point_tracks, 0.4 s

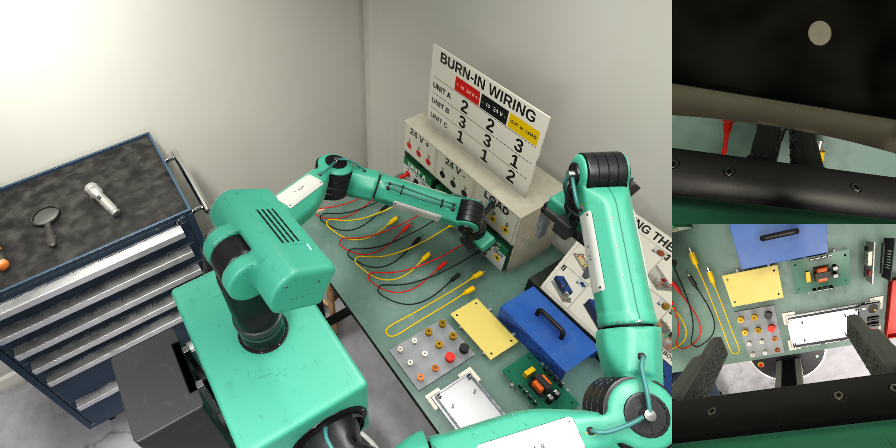R 450 54 965, 7 66 74, 50 62 -60, 110. L 430 72 1444, 40 45 80, 51 62 -60, 11. Base. Camera 2004, -7 -66 -75
0: (581.5, 208.8, 0.875)
1: (538.2, 229.7, 1.004)
2: (589.8, 273.0, 0.926)
10: (473.5, 229.5, 1.348)
11: (484.1, 250.8, 1.435)
12: (477.0, 244.0, 1.453)
base: (0.000, 0.000, 0.000)

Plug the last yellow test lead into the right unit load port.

0: (581.9, 208.8, 0.876)
1: (538.7, 229.7, 1.004)
2: (590.3, 273.0, 0.926)
10: (473.5, 230.0, 1.349)
11: (486.2, 252.4, 1.431)
12: (475.6, 242.3, 1.458)
base: (0.001, 0.000, -0.001)
